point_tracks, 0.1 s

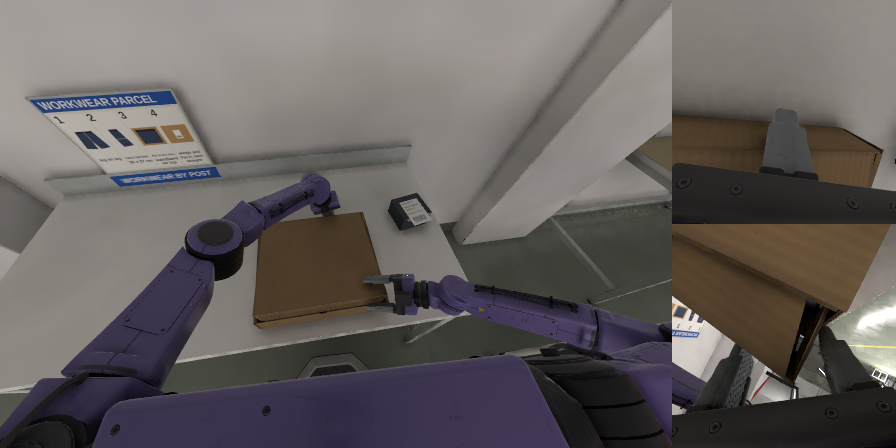R 96 195 631, -90 11 42, 13 99 2, 65. L -18 -42 859, 22 32 92, 95 -27 -13, 0. Base. Head -6 54. Camera 741, 0 -58 -81
0: (413.7, 293.0, 0.581)
1: (367.2, 277.1, 0.631)
2: (370.9, 306.9, 0.632)
10: (321.9, 199.1, 0.748)
11: (332.8, 211.4, 0.858)
12: (327.9, 212.9, 0.860)
base: (0.000, 0.000, 0.000)
head: (-0.099, 0.949)

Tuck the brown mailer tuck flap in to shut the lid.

0: (413.7, 292.6, 0.581)
1: (367.2, 276.8, 0.631)
2: (370.9, 306.4, 0.633)
10: (322.0, 199.1, 0.748)
11: (332.9, 211.4, 0.858)
12: (327.9, 212.9, 0.860)
head: (-0.101, 0.949)
